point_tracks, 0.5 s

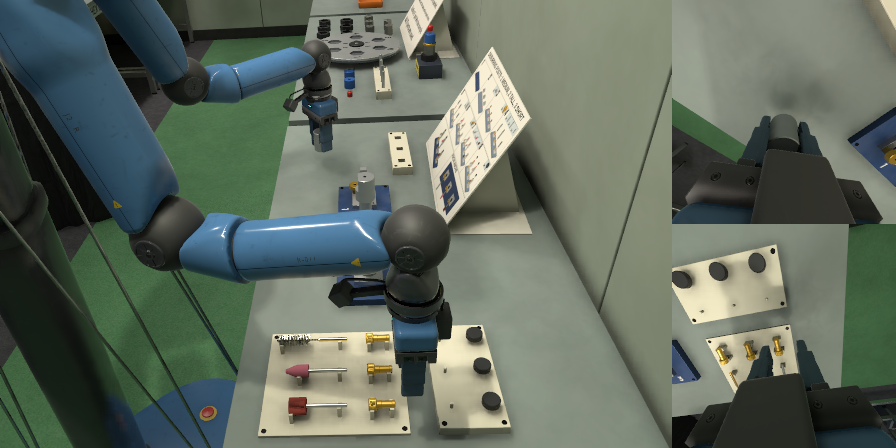R 99 198 738, 5 82 57, -1 58 -82, 36. L -36 -208 1424, 5 82 57, 52 47 -71, 38. Base. Camera 707, -5 -82 -57
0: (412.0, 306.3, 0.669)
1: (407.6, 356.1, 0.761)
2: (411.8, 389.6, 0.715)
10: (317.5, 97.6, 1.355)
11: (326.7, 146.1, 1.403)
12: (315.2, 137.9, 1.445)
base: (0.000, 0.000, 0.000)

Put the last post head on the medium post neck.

0: (411.9, 306.6, 0.669)
1: (407.5, 356.3, 0.761)
2: (411.6, 389.8, 0.715)
10: (329.6, 97.9, 1.288)
11: (331.9, 146.3, 1.348)
12: (332.9, 142.6, 1.364)
